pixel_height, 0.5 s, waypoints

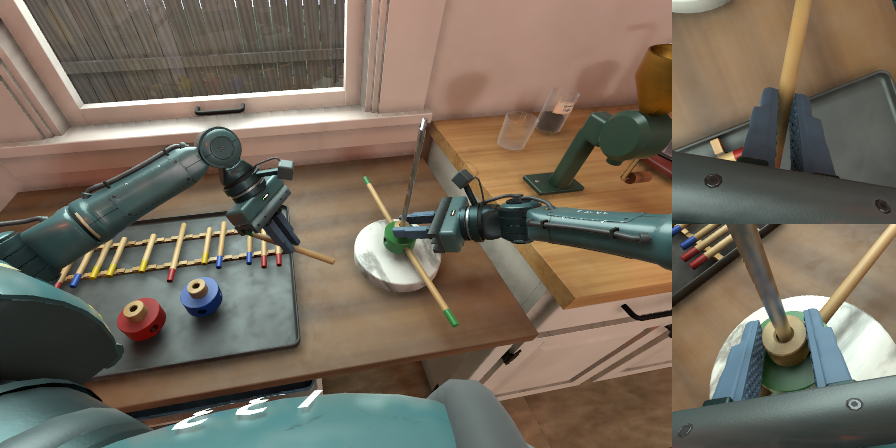R 136 451 445, -79 47 40, 46 0 89, 30. L -86 438 386, 48 85 -20, -39 0 -92, 11. Base. Head 21 45. Camera 554, 0 71 71, 100 0 0

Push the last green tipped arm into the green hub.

R402225103500500500490 L321242106501432500489 B500500500 E499500
